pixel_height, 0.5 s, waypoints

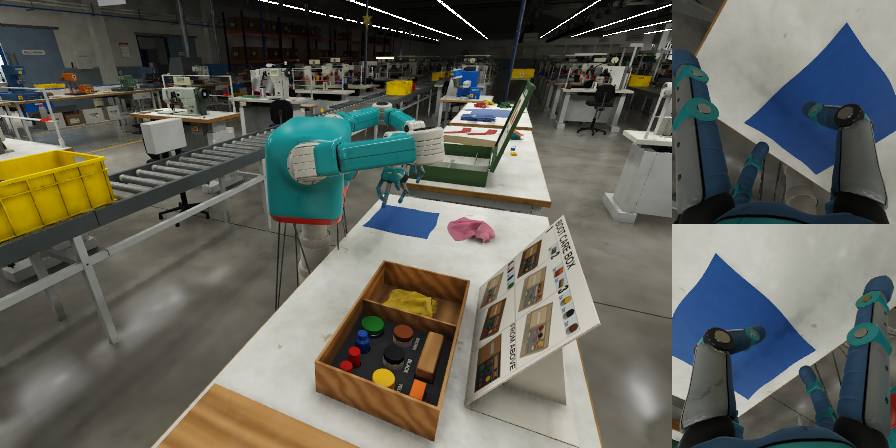R 202 474 1201, 0 100 0, -90 0 43, 52, tips 0 -33 123, 90 0 114, 0 33 123, -94 0 110. L 317 477 1435, 0 100 1, 90 0 -43, 52, tips 0 33 123, 92 0 112, 0 -33 123, -95 0 110. Base. Camera 616, 0 43 90, 100 1 0

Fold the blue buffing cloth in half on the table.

R392212081500501500501t500499500i504500497m500500500r497500497 L409192079500500500499t500500500i504500496m500500500r498500499 B503500500
